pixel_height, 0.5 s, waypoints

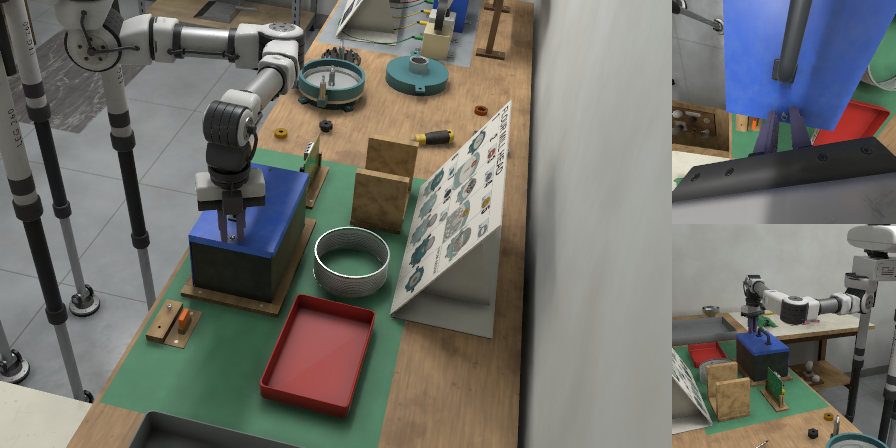R -128 812 934, 0 100 0, 98 0 21, 17. Base. Camera 967, 4 64 77, 100 -7 0

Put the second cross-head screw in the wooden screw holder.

R231232155500500500483 B500500500
